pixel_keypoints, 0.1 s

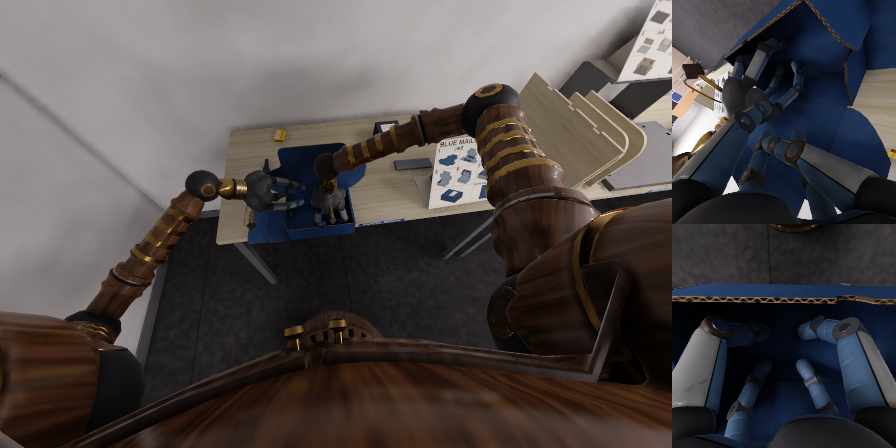R -27 -35 929, 0 49 87, -80 -52 29, 59, tips 0 -39 179, 39 0 178, 0 40 179, -40 0 179. L -152 -103 790, 68 -2 73, -60 55 58, 0, tips 0 -27 161, 34 -5 189, -1 -37 191, -33 -4 190. Base. Camera 811, 0 -49 -87

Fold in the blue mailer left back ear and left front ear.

R493464515502498511485481515t500495502i504501502m500497500r500496501 L422431467453440471456433470t500498499i499500500m500504499r501500500 B500500500
